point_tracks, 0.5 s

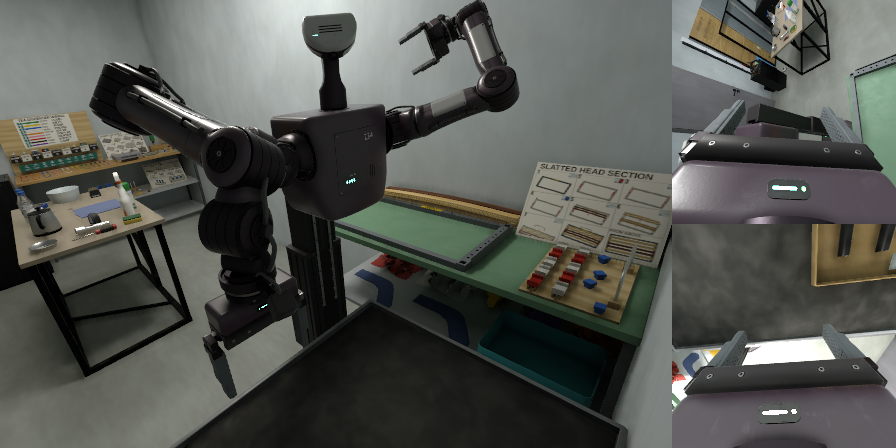R -97 193 471, 9 91 41, -72 34 -60, 110. L 249 -567 1124, -85 42 33, 52 52 68, 110. Base. Camera 1441, -9 -91 -40
0: (250.8, 288.9, 0.423)
1: (302.6, 334.2, 0.511)
2: (224.6, 388.0, 0.432)
10: (442.1, 34.3, 1.085)
11: (415.1, 71.5, 1.168)
12: (401.0, 38.5, 1.080)
base: (0.000, 0.000, 0.000)

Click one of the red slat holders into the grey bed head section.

0: (250.8, 288.9, 0.423)
1: (302.7, 334.3, 0.510)
2: (224.6, 388.1, 0.432)
10: (451.9, 44.4, 1.110)
11: (429.5, 84.1, 1.163)
12: (412.4, 53.9, 1.183)
base: (0.000, 0.000, -0.001)
